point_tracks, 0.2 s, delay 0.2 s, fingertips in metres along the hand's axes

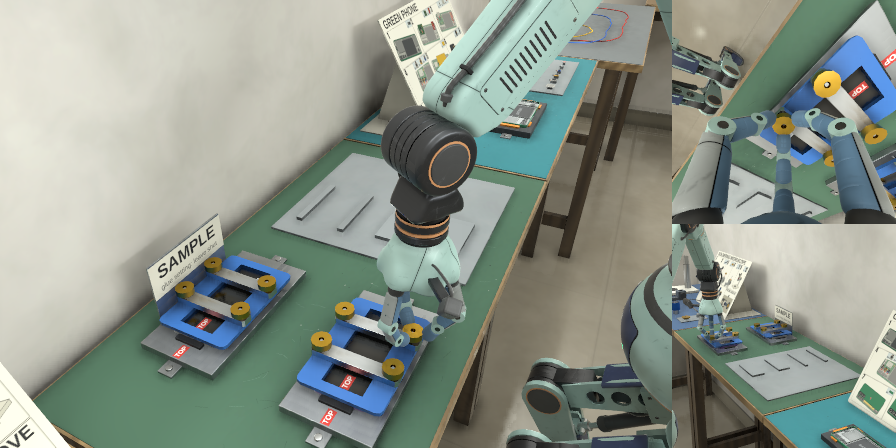R 98 133 691, 2 83 56, -96 -14 24, 21, tips 0 -19 145, 16 10 145, -16 9 145. Base. Camera 554, -2 -83 -56
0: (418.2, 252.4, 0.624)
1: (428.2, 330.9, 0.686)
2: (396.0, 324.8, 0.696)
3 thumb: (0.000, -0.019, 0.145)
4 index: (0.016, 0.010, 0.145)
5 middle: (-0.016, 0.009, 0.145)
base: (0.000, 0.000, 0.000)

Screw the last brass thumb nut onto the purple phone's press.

0: (419.0, 253.4, 0.625)
1: (417.5, 335.6, 0.681)
2: (408.5, 321.5, 0.702)
3 thumb: (0.000, -0.011, 0.142)
4 index: (0.003, 0.004, 0.138)
5 middle: (-0.003, 0.001, 0.137)
